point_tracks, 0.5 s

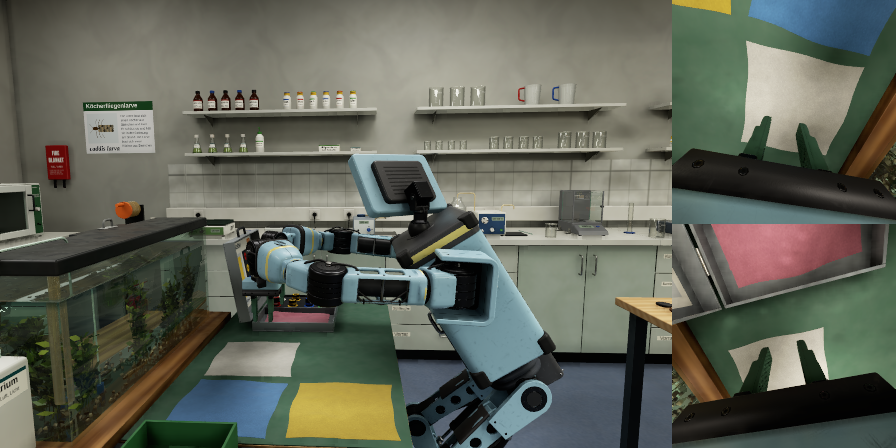R -211 265 1500, 0 99 11, 100 0 -7, 36. L -223 286 1322, 1 99 13, -100 0 7, 36. Base. Camera 579, -1 -99 -12
0: (273.7, 265.4, 1.486)
1: (266.4, 299.2, 1.502)
2: (282.4, 299.5, 1.498)
10: (260.8, 278.1, 1.306)
11: (253.2, 316.2, 1.324)
12: (271.1, 316.4, 1.320)
base: (0.000, 0.000, 0.000)

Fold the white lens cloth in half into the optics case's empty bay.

0: (273.6, 265.5, 1.487)
1: (266.3, 299.3, 1.502)
2: (282.3, 299.5, 1.498)
10: (260.9, 278.1, 1.307)
11: (253.2, 316.1, 1.325)
12: (271.2, 316.4, 1.321)
base: (0.012, 0.055, 0.010)
